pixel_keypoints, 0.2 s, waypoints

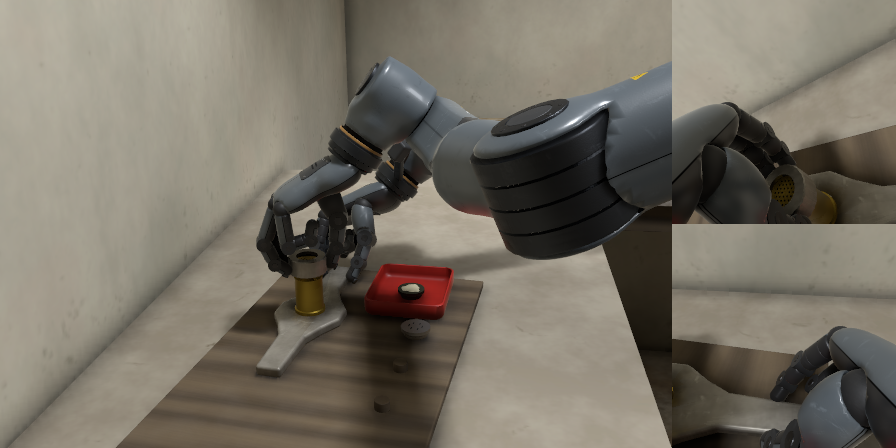R 3 65 1011, -15 97 -17, -87 -5 48, 14, tips 17 25 124, 25 65 125, 6 45 63, -14 43 56. L -36 43 882, 4 94 33, 99 -7 10, 39, tips 17 -17 123, 26 -73 125, 6 -73 125, -13 -40 64. Base. Camera 1230, -4 -94 -34

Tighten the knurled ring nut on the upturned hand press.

R514446500507571503495569497t503526492i498475490m500500500r500500500 L463410499486555488453551511t501485498i499508499m500506498r500500497 B500500500
